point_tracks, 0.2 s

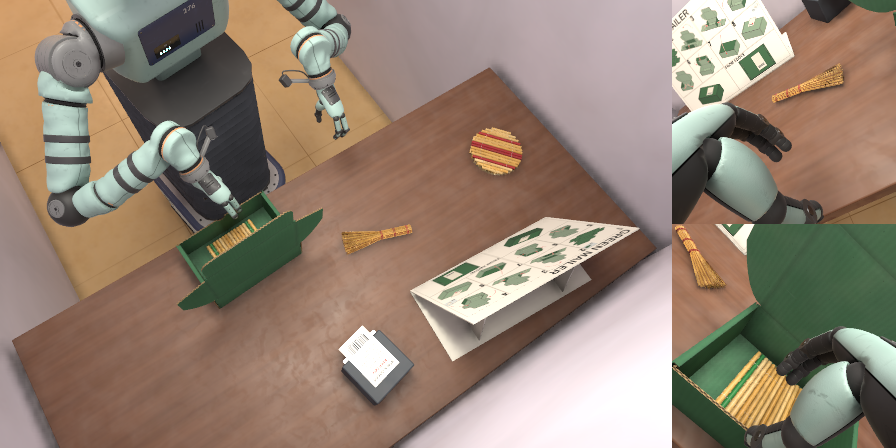R -248 -52 1224, 7 28 96, 63 73 -26, 50, tips 13 8 104, 17 70 105, 4 71 105. L -19 -239 1306, -13 45 88, -71 -67 23, 49, tips 13 -9 104, 17 -70 105, 4 -70 105. Base. Camera 2051, 3 -37 -93
0: (212.3, 182.1, 1.109)
1: (219.0, 189.7, 1.233)
2: (236.5, 211.6, 1.215)
3: (0.013, 0.008, 0.104)
4: (0.017, 0.070, 0.105)
5: (0.004, 0.071, 0.105)
10: (333.6, 93.4, 1.200)
11: (317.4, 117.3, 1.314)
12: (337.1, 134.8, 1.297)
13: (0.013, -0.009, 0.104)
14: (0.017, -0.070, 0.105)
15: (0.004, -0.070, 0.105)
base: (0.000, 0.000, 0.000)

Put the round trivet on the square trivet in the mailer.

0: (212.0, 181.7, 1.109)
1: (218.7, 189.4, 1.233)
2: (236.2, 211.3, 1.215)
4: (0.018, 0.070, 0.105)
10: (333.4, 93.0, 1.200)
11: (317.1, 117.0, 1.314)
12: (336.9, 134.5, 1.297)
13: (0.013, -0.008, 0.104)
14: (0.018, -0.070, 0.105)
base: (0.032, 0.042, 0.068)
